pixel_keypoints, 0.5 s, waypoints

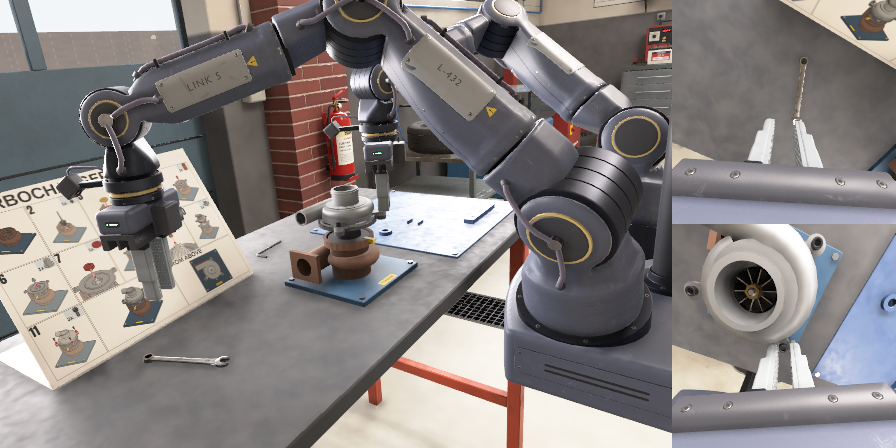R 91 -40 903, 10 94 32, 17 -33 93, 13. L -237 82 638, 10 94 32, 21 -34 92, 22. Base. Camera 394, -10 -94 -32

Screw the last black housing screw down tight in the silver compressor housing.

R540373509550467517538466500 L303462500 B500500500
